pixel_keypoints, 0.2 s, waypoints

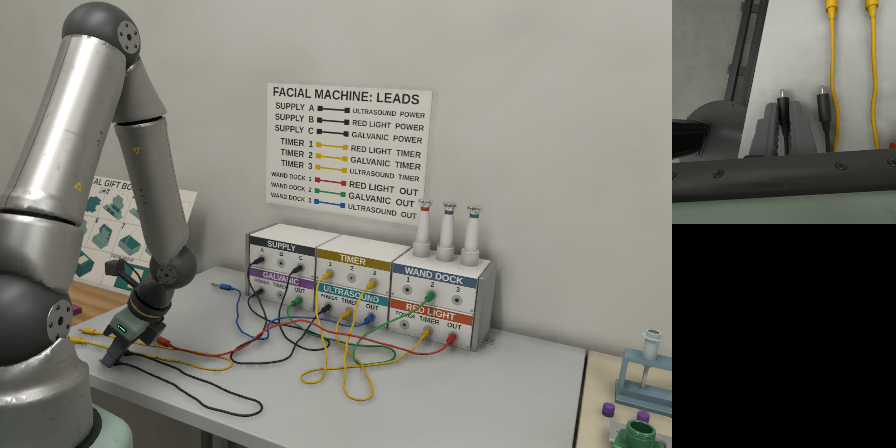R -398 237 995, -58 75 31, 21 -23 95, 10. Base. Camera 509, 4 -97 -25

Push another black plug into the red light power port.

R315577486282650499289645489 B500500500
